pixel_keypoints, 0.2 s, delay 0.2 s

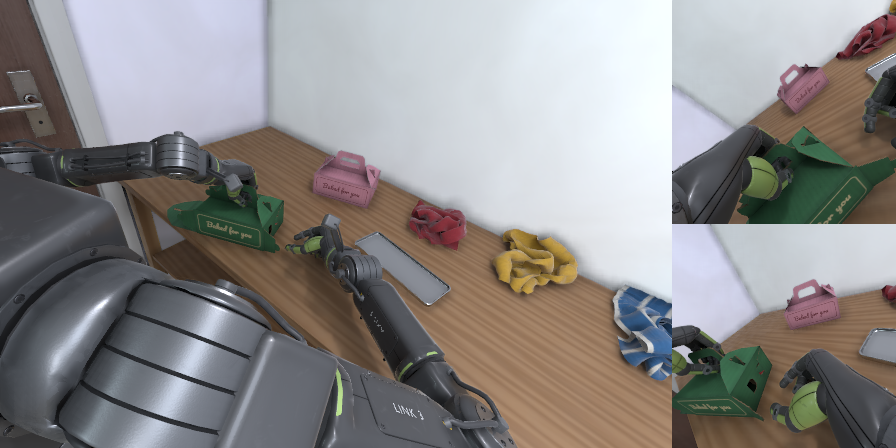R -94 42 751, -86 11 49, 36 -53 76, 13, tips 15 27 125, 15 66 125, 6 43 75, -10 40 66, -21 39 60. L -215 -53 773, -3 64 77, -50 66 -57, 0, tips 16 -42 123, 22 -55 124, 3 -51 125, -11 -49 121, -28 -52 109. Base. Camera 540, 12 -78 -61

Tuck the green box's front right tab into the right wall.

R488526474439539478449525485t500500500i500501501m500500500r499500499l500500501 L398408503406471502412463502t494476488i498516492m502515490r500503499l500500500 B500500500
